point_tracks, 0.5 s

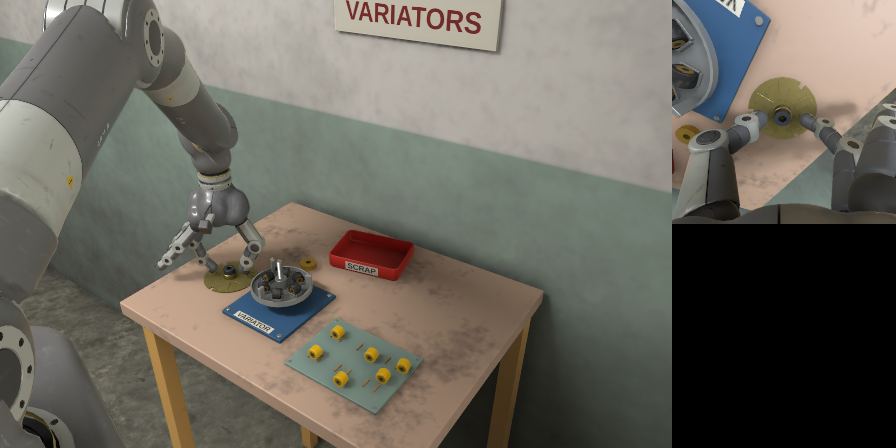R -216 78 1137, 3 86 50, -99 -4 12, 43, tips 0 -34 176, 30 123 159, 0 32 178, -30 123 158. Camera 665, -3 -86 -50
0: (218.7, 209.5, 1.077)
1: (241.8, 263.2, 1.133)
2: (211.1, 261.6, 1.141)
3: (0.000, -0.034, 0.176)
4: (0.030, 0.123, 0.159)
5: (0.000, 0.032, 0.178)
6: (-0.030, 0.123, 0.158)

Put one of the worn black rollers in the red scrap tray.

0: (229.8, 186.0, 1.034)
1: (246.7, 241.8, 1.096)
2: (224.3, 240.5, 1.099)
3: (0.000, -0.022, 0.174)
5: (0.000, 0.016, 0.175)
6: (-0.030, 0.121, 0.160)
